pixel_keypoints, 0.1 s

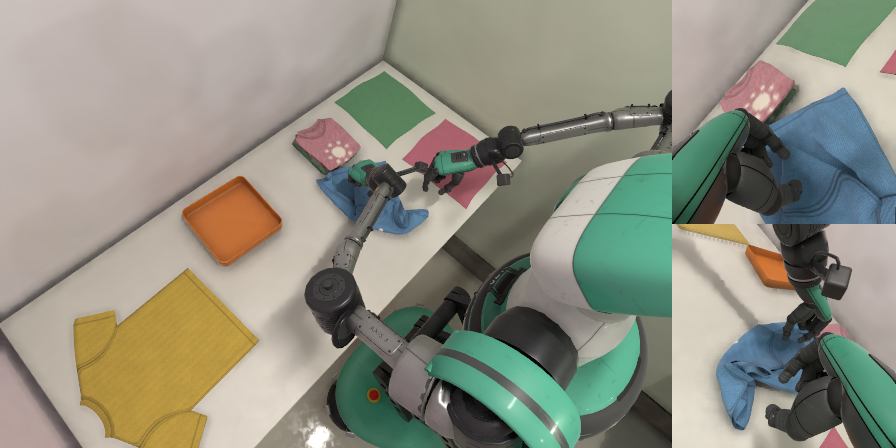R 264 -93 1061, -21 55 81, -97 -19 -13, 16, tips 15 25 124, 15 68 125, 6 44 74, -10 40 66, -21 39 60. L 88 -105 1119, -3 44 90, 40 83 -39, 14, tips 15 -26 124, 15 -68 126, 6 -43 74, -10 -41 66, -21 -39 60. Base. Camera 992, 10 -46 -88

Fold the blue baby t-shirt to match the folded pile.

R617402500604449501589445500t500500500i500500500m500500500r500500500l500500500 L534413515532457512526439515t500500500i500500500m500500500r500500500l500500500
